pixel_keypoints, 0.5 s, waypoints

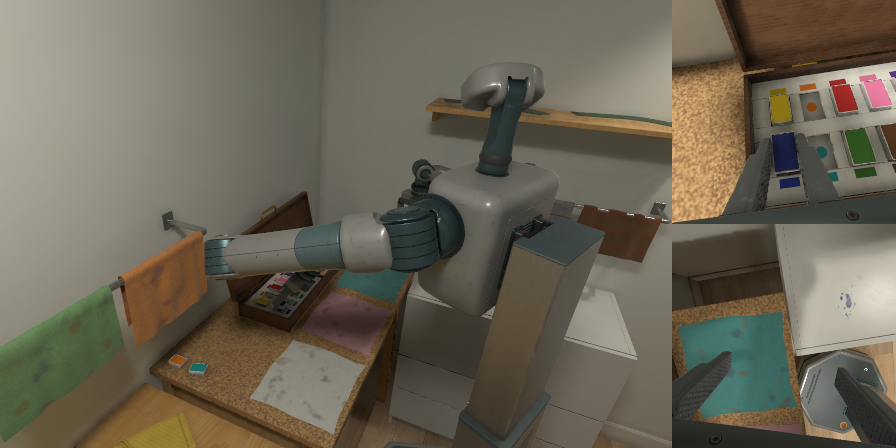R 306 36 1528, -5 89 44, 75 32 -57, 128. L -195 259 1321, -56 61 56, 40 -39 83, 29. Base. Camera 910, 4 -90 -44

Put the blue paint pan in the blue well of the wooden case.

R580471500 L460585500446608498440618504 B500500500
